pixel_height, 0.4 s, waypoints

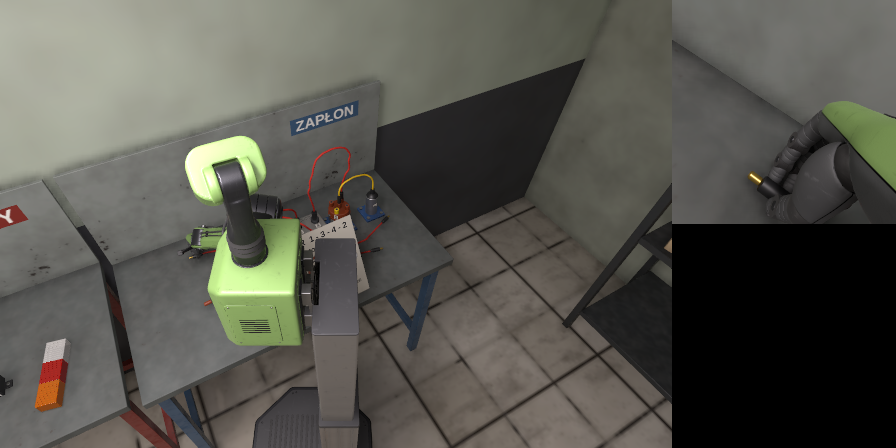R -565 1331 1036, -9 100 -1, -51 -3 86, 10, tips 15 33 125, 24 59 126, 6 57 125, -11 43 55. Base. Camera 1348, -1 75 67, 100 1 0

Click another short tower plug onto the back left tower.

R196254011500500500490t501507498i499497498m500498499r500499502 B500500500
